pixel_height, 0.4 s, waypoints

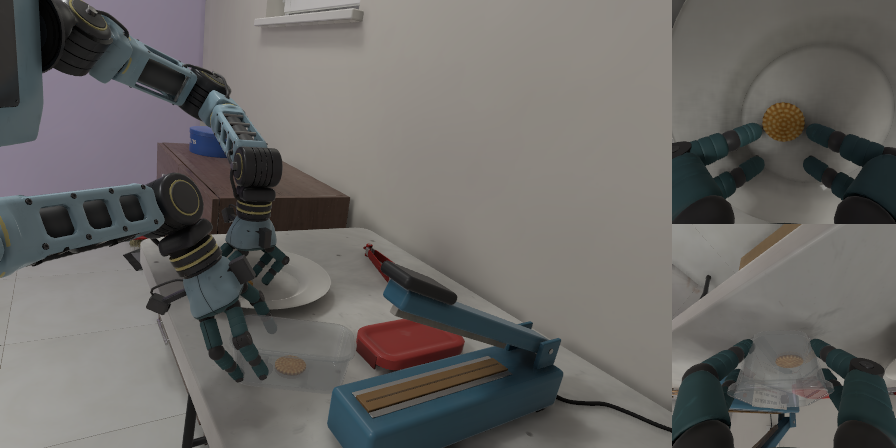R -63 355 532, 55 83 1, -2 0 100, 55, tips 19 -38 131, 19 33 131, -19 46 131, -19 -55 131. L -112 375 755, 0 100 0, 73 0 68, 38, tips 19 27 111, 19 -27 111, -19 -27 111, -19 27 111. Camera 387, 4 30 95, 99 -14 0

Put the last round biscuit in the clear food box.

R253348032500500500499t499501500i500500500m501491500r501506501 L245291001500500500499t500500500i500499499m500500500r500500500
